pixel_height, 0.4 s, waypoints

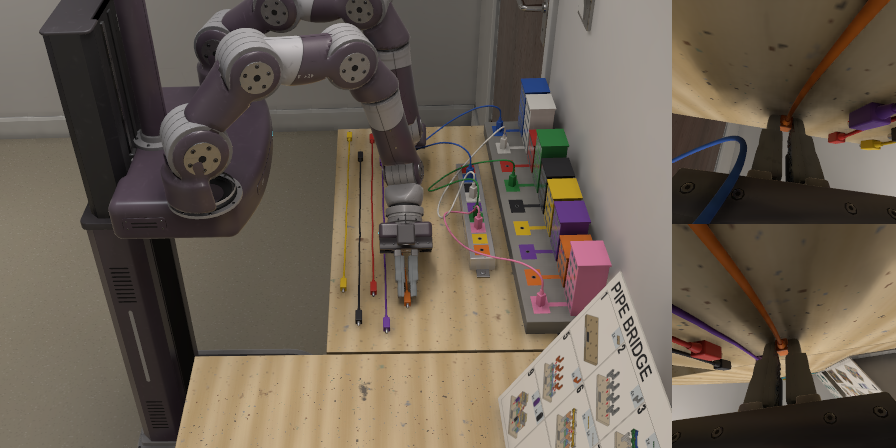R 78 1029 1143, -2 65 -76, 100 0 -2, 11. L 102 1030 1644, 4 64 77, -100 0 4, 11. Base. Camera 1049, -3 61 79, 100 5 0

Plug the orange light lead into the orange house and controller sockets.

R414276049535508460489 L404141053463491462489
